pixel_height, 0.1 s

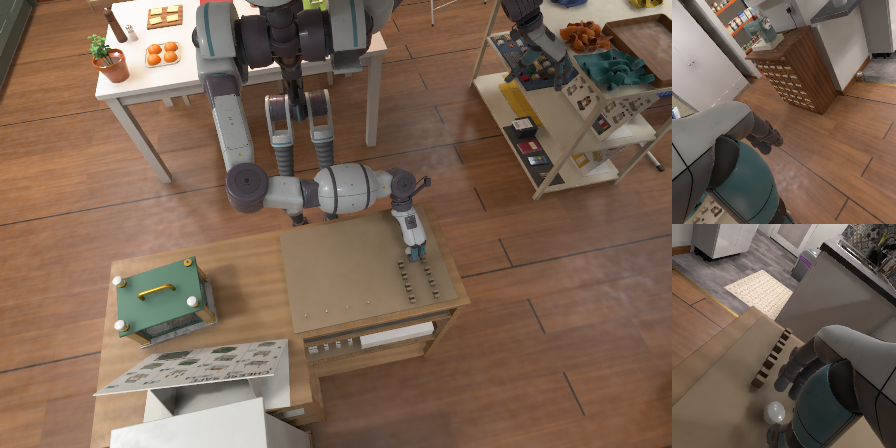R 203 1152 601, 0 100 1, 27 1 -96, 40, tips 21 28 153, 34 87 154, 9 88 155. L 573 801 979, 1 100 0, -96 1 27, 119, tips 22 14 152, 30 -130 154, 6 -130 154. Base. Camera 1210, -3 86 52, 100 4 0

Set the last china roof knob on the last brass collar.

R408248041500500500501t499500500i500500500 L533080409 B500500500
